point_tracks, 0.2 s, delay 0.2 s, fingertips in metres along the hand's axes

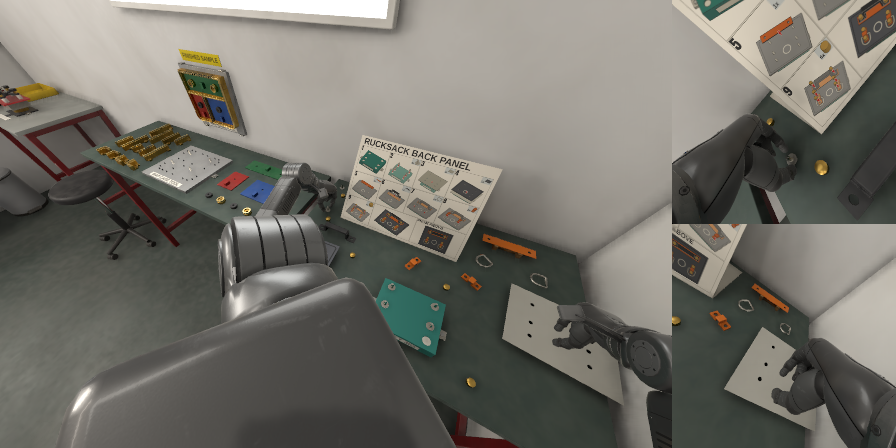R 480 237 480, 0 67 74, 60 -59 53, 10, tips 15 29 124, 15 65 125, 7 44 75, -10 40 66, -22 39 59. L -33 -68 874, 0 67 74, -73 51 -45, 11, tips 15 -28 124, 15 -65 125, 6 -44 74, -10 -40 66, -22 -39 60. Base. Head 67 48. Camera 1474, 0 -67 -74
0: (609.7, 312.5, 0.391)
1: (558.4, 339.5, 0.472)
2: (559.4, 327.4, 0.488)
3 thumb: (0.015, 0.029, 0.124)
4 index: (0.015, 0.065, 0.125)
5 middle: (0.007, 0.044, 0.075)
6 ring: (-0.010, 0.040, 0.066)
7 little: (-0.022, 0.039, 0.059)
10: (325.6, 180.7, 0.784)
11: (323.6, 207.5, 0.867)
12: (329.6, 203.7, 0.881)
13 thumb: (0.015, -0.028, 0.124)
14 index: (0.015, -0.065, 0.125)
15 middle: (0.006, -0.044, 0.074)
16 ring: (-0.010, -0.040, 0.066)
17 little: (-0.022, -0.039, 0.060)
base: (0.000, 0.000, 0.000)
head: (1.171, 0.837)

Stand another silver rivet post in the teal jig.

0: (609.8, 312.5, 0.391)
1: (558.5, 339.5, 0.472)
2: (559.4, 327.5, 0.489)
4 index: (0.015, 0.065, 0.126)
7 little: (-0.021, 0.040, 0.058)
10: (325.6, 180.6, 0.784)
11: (324.3, 206.9, 0.868)
12: (328.9, 204.1, 0.879)
13 thumb: (0.015, -0.034, 0.124)
14 index: (0.015, -0.061, 0.125)
16 ring: (-0.010, -0.040, 0.065)
